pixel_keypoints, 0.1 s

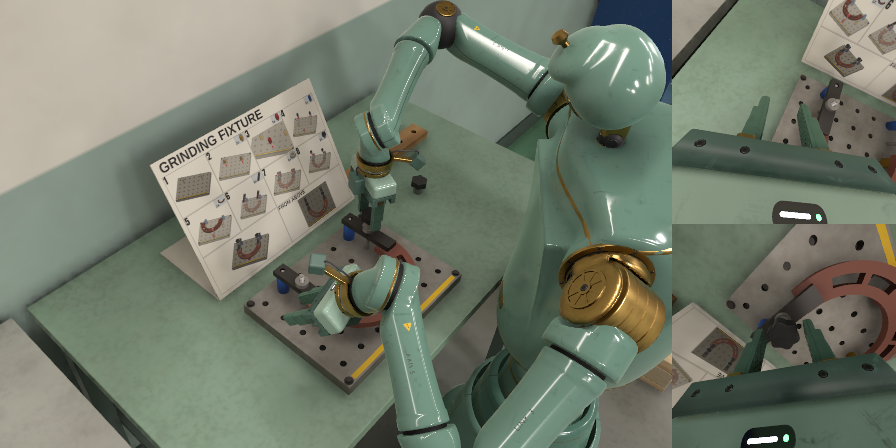R 68 -17 1225, -3 72 69, 37 65 -66, 50. L -61 140 1006, -67 25 70, 45 -60 65, 39. Base. Camera 960, 3 -72 -70

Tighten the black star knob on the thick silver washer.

R536416500518473494545497506 L512607500 B500500500
